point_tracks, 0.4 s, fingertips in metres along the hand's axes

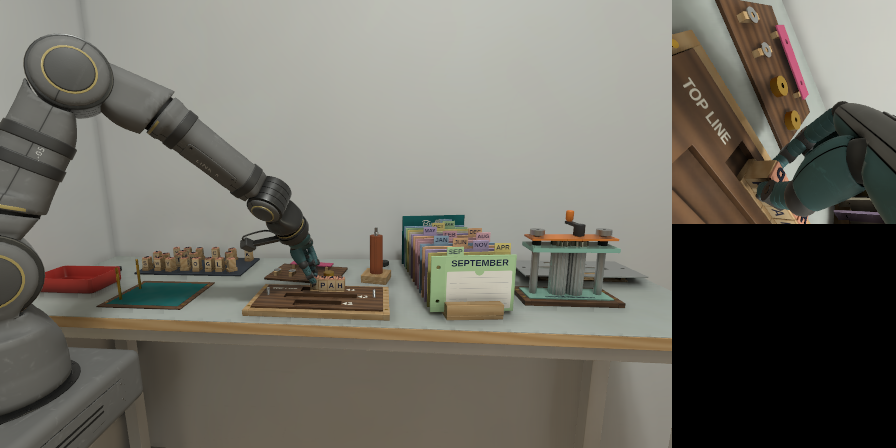R -46 112 764, 35 92 15, 13 -21 97, 6, tips 12 26 105, 13 52 106, 6 38 54. Base. Camera 292, -2 -98 -18
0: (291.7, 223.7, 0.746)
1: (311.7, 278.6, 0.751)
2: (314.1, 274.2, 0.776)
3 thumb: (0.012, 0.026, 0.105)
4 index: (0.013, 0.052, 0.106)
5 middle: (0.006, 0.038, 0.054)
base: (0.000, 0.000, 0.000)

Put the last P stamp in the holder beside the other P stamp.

0: (292.2, 224.0, 0.750)
1: (312.2, 278.4, 0.755)
2: (314.1, 275.3, 0.775)
3 thumb: (0.013, 0.034, 0.103)
4 index: (0.014, 0.044, 0.103)
5 middle: (0.006, 0.037, 0.054)
